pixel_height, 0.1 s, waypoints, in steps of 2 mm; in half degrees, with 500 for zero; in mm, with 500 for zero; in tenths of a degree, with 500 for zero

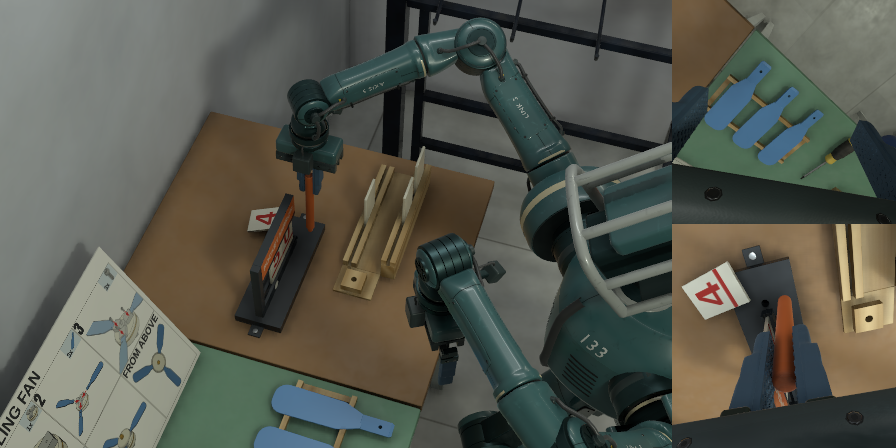R -67 1585 1288, -2 100 -5, 95 0 -33, 15. L 128 1422 856, 0 100 0, 20 0 -98, 110. Base. Camera 2571, -1 80 60, 100 1 0

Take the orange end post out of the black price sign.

R334199491491500502485 L434342574 B500500500
